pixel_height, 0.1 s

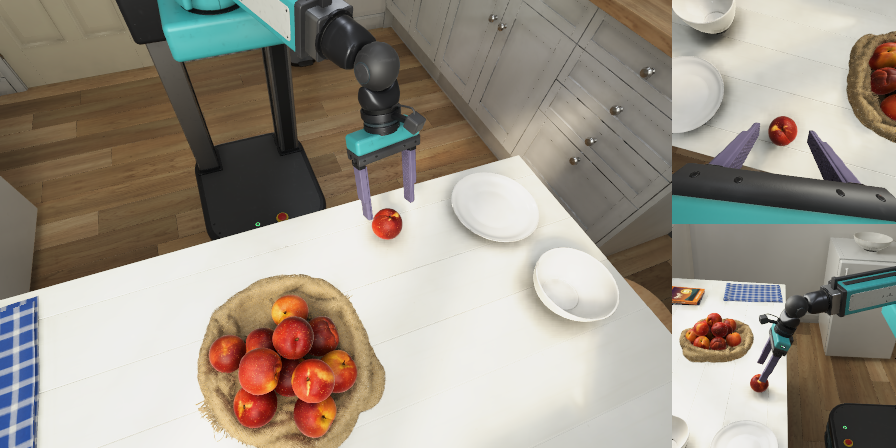R 121 599 441, 18 93 -33, -89 1 -46, 88. Camera 695, 2 84 55, 100 -2 0

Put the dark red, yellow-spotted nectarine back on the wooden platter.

R387211072500500500497
